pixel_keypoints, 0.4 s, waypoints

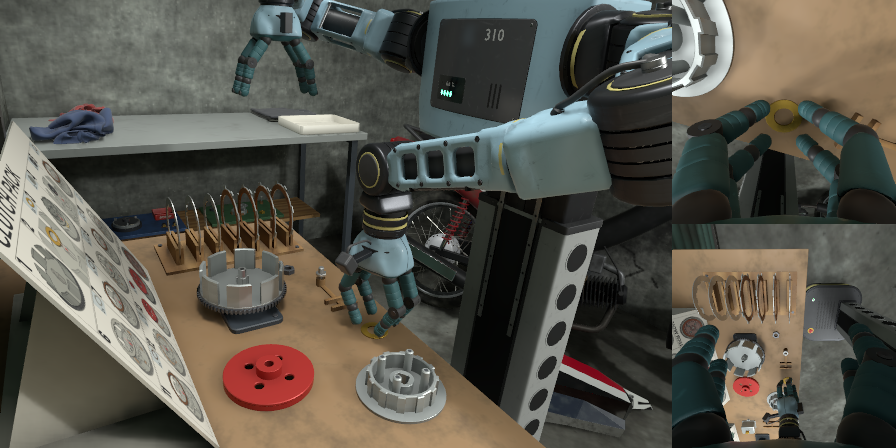R -108 -246 845, -5 93 37, 87 -14 48, 112, tips 19 -66 131, 19 66 131, -19 66 131, -19 -66 131. L 57 133 677, -5 93 37, -76 -28 59, 24, tips 19 20 131, 19 -20 131, -19 -20 131, -19 20 131. Base. Camera 391, 6 -93 -37

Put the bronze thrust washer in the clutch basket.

R440187500t500500500i500500500m500500500r500500500 L546538508524639509552659506t500500500i500500500m500500500r500501500 B500500500
